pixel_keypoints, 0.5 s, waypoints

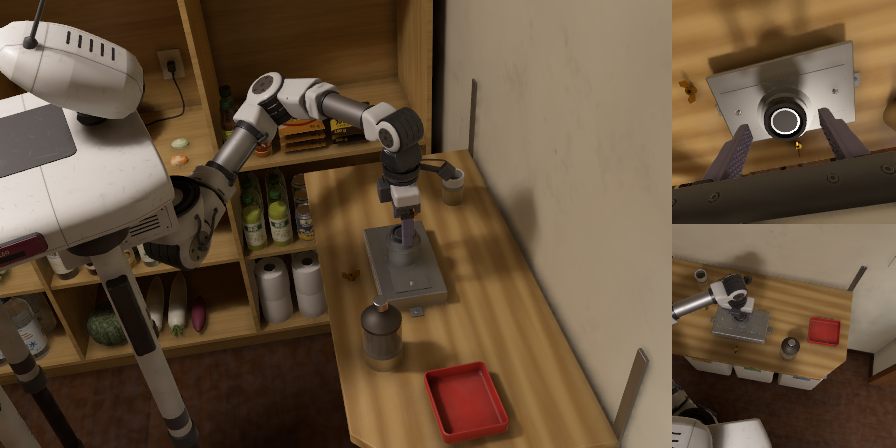R 132 3 1344, 8 75 65, 14 64 -76, 76. Base. Camera 1007, -8 -76 -65

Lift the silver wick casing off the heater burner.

R564444512562501500569528522
